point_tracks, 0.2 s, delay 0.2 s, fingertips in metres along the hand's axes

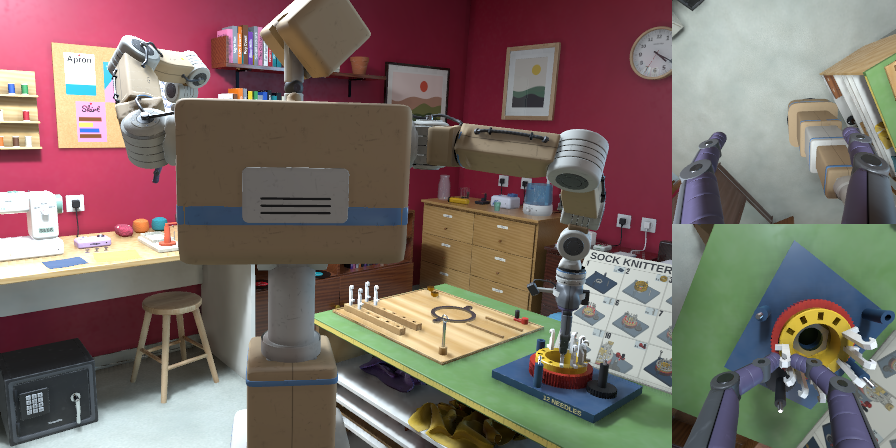R 507 271 1233, -1 98 20, 38 -18 91, 7, tips 0 -11 146, 0 13 146. L -421 -125 1527, -3 98 19, 99 0 12, 126, tips 0 75 146, 0 -74 147. Base. Camera 1380, 2 -98 -19
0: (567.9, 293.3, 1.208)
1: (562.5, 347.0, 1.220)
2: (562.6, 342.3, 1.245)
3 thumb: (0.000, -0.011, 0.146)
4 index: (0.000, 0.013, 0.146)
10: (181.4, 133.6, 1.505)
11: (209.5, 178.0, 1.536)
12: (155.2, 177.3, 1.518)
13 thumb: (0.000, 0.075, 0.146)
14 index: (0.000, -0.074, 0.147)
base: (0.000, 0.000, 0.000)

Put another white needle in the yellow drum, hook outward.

0: (567.8, 293.4, 1.209)
1: (562.3, 347.3, 1.220)
2: (562.4, 342.3, 1.247)
3 thumb: (0.000, -0.013, 0.146)
4 index: (0.000, 0.015, 0.146)
10: (181.3, 133.6, 1.505)
11: (209.4, 178.0, 1.536)
12: (155.1, 177.3, 1.518)
